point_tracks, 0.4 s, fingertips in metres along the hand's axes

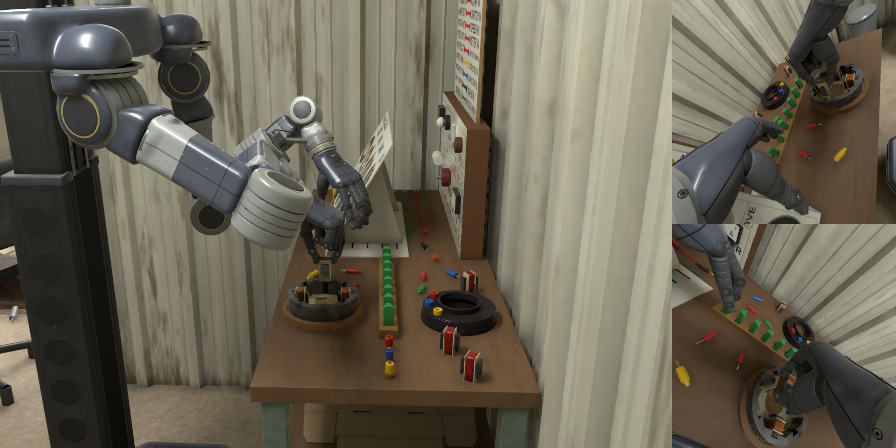R -22 63 1280, 1 94 33, 100 1 -6, 6, tips 15 33 124, 16 64 125, 7 45 62, -10 43 56, -22 42 51. L 1 -15 1442, 1 95 33, -66 -24 71, 96, tips 15 12 123, 21 -106 124, 4 -106 125, -13 -107 122, -28 -104 102. Base. Camera 583, -1 -94 -33
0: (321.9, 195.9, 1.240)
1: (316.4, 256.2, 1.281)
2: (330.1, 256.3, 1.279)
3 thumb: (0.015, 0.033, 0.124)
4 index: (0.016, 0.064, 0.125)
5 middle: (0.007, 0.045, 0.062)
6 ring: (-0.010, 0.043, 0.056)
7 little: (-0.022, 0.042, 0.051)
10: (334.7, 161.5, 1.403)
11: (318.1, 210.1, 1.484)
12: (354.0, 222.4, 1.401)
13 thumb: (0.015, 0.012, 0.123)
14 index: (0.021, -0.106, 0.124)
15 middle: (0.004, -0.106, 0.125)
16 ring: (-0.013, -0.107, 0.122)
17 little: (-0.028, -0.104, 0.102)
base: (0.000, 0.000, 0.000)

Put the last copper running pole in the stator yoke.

0: (319.3, 199.4, 1.245)
1: (317.0, 259.8, 1.284)
2: (327.4, 259.8, 1.282)
3 thumb: (0.017, 0.046, 0.119)
4 index: (0.018, 0.051, 0.121)
5 middle: (0.007, 0.044, 0.063)
7 little: (-0.021, 0.041, 0.052)
10: (334.7, 161.5, 1.403)
11: (318.1, 210.0, 1.484)
12: (353.9, 222.4, 1.401)
